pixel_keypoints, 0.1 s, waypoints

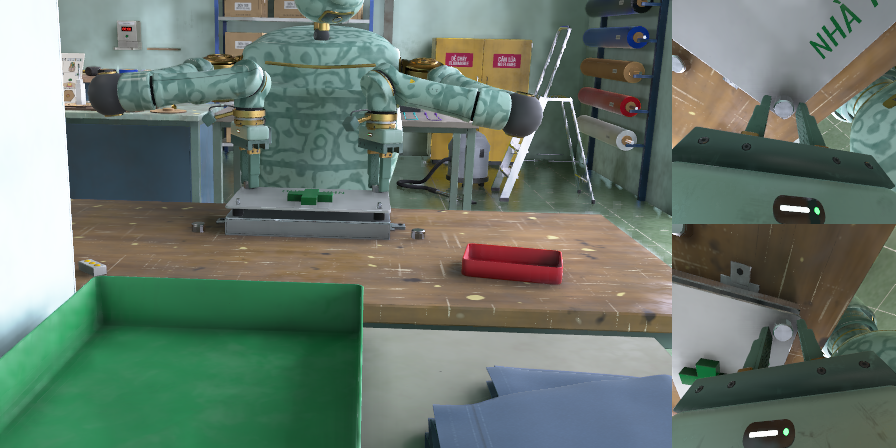R -185 -94 1638, -2 97 25, -44 -23 87, 36. L 91 -85 1628, -2 97 23, -44 -21 87, 36. Base. Camera 377, 2 -97 -24

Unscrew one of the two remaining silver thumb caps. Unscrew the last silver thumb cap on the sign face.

R413350500409437499418430501 L543355500544436501539443499 B500500500
